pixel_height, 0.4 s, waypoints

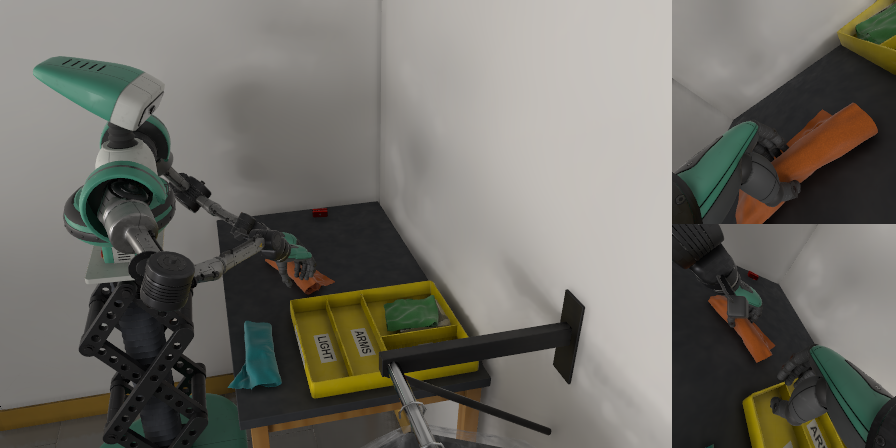R -139 938 1467, 4 100 9, 55 -10 83, 26, tips 15 26 124, 21 68 125, 4 67 125, -13 68 122, -28 69 109. L -161 1031 1689, 17 98 11, -86 20 -46, 42, tips 15 -16 125, 21 -73 126, 4 -73 126, -12 -71 122, -27 -68 109. Base. Camera 1069, -1 47 88, 100 3 0

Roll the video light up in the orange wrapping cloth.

R293277131500500500501t499499500i500500500m500501501r500500500l500500500 L294263039486505527484t500489499i500506499m501504499r500502500l500500500 B500500500
